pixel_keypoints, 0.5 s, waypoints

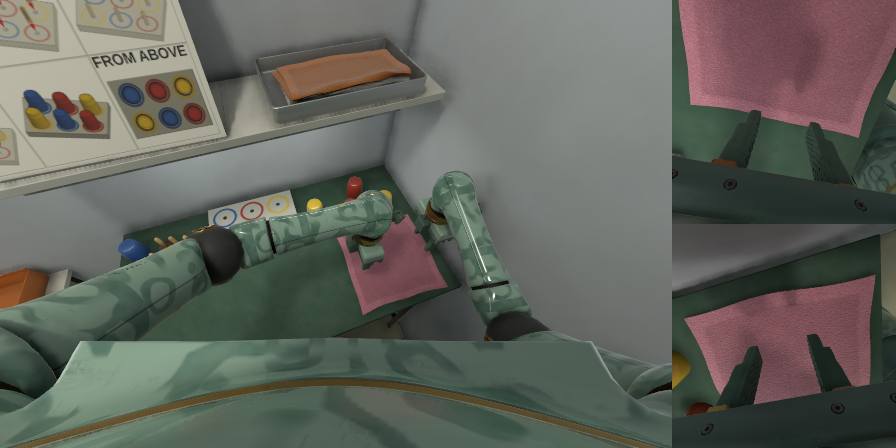R 246 41 683, 0 53 85, 30 81 -51, 48. L 71 87 653, 0 52 85, 27 82 -50, 47. Base. Head 0 58. Camera 691, 0 -53 -85

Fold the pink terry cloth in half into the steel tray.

R592502603574518589586549588 L527532607527576591519542592 B500500500
